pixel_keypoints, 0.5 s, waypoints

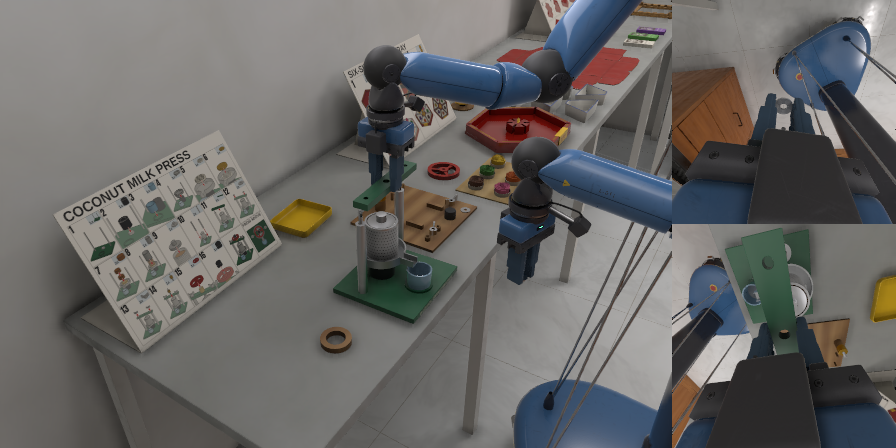R 97 -83 1145, 6 84 53, -82 -26 50, 32. L 333 87 1066, 6 84 53, 79 -37 49, 21. Base. Camera 788, -6 -84 -54

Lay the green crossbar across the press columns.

R542357512553445514535438509 L690486500688565498677575502 B500500500
